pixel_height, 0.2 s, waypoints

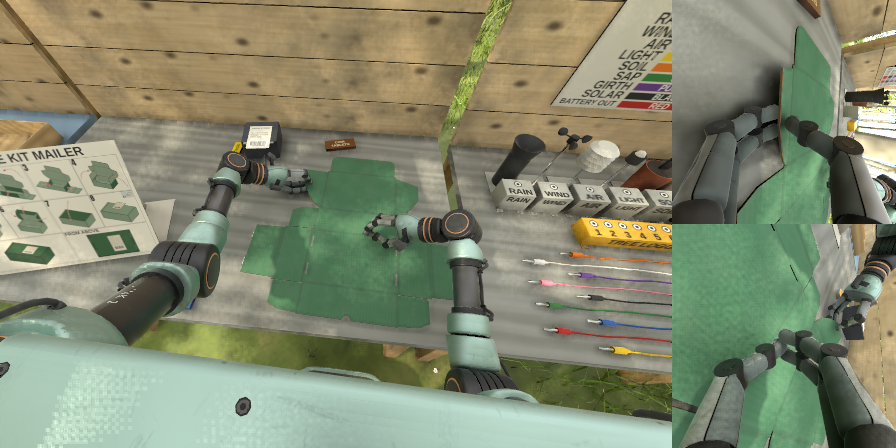R 94 615 385, -76 57 33, -36 -78 51, 0, tips 0 -5 144, 12 2 146, -12 2 146. L -90 630 576, 77 56 30, 60 -80 -7, 4, tips 0 10 141, 12 -12 144, -12 -11 144. Base. Head 7 56. Camera 660, 0 83 55, 100 0 0

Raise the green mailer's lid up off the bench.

R367243045476515515500t500500500i500500499m500500500 L308182030500500500496t500486492i500512494m500510495 B500500500 E499500
